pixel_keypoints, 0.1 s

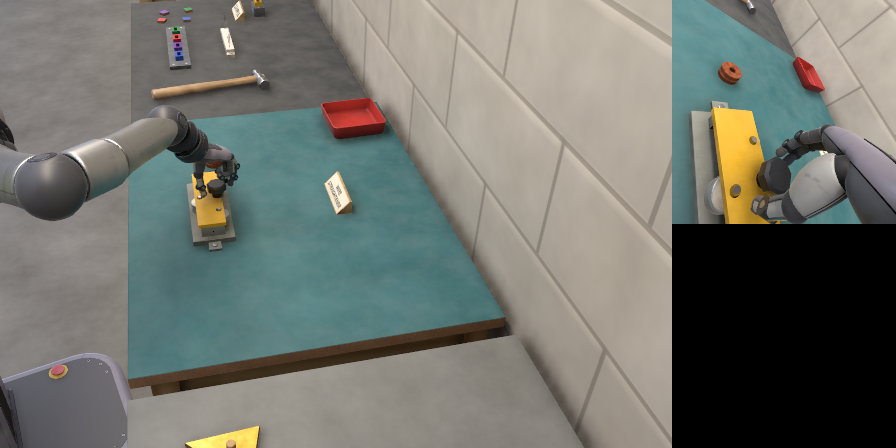R -235 -76 1361, -1 80 61, 68 -44 59, 47, tips 12 9 105, 19 69 106, 5 69 106, -8 34 55. Base. Camera 830, 1 -80 -60

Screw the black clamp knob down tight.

R374361500368449502391432498t500505500i500495500m501494500r500500499 B500500500
